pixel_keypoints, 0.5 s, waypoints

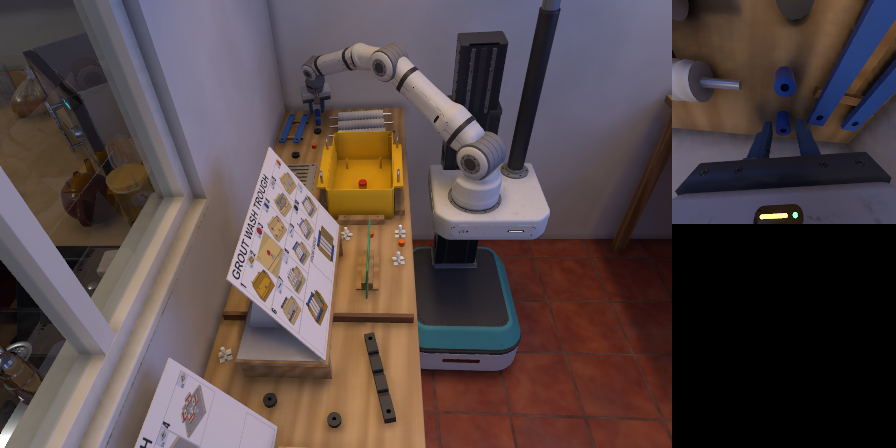R -78 -466 1907, 2 47 88, -98 19 -8, 33. Base. Camera 964, -8 -74 -67

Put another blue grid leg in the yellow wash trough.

R478299502482329501478331502 B500500500
